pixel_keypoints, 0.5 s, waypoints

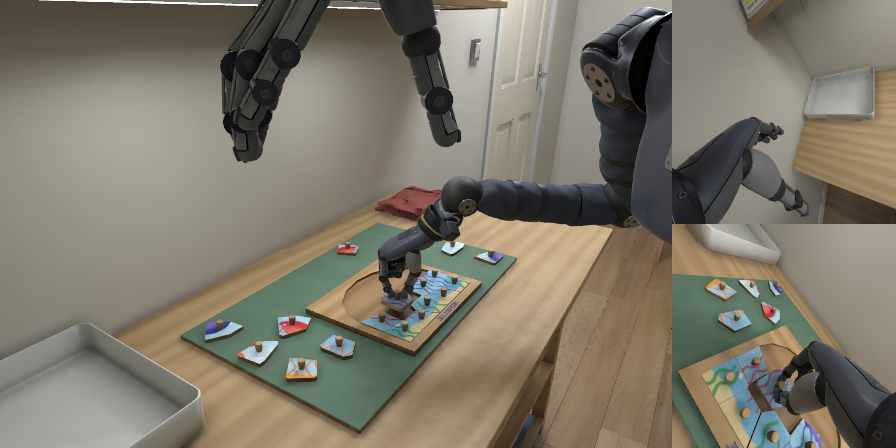R 118 130 970, 1 93 38, -98 -7 19, 2, tips 15 34 124, 16 58 126, 6 45 67, -10 41 60, -21 41 54. L 9 -56 301, 1 93 37, 99 -5 10, 96, tips 15 12 123, 21 -106 124, 4 -106 125, -13 -107 122, -28 -104 102. Base. Camera 543, -1 -93 -37

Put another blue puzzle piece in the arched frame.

R563522499564607500556606499t501505498i501495499m500500500r500500500l500500500 L514086502 B500500500
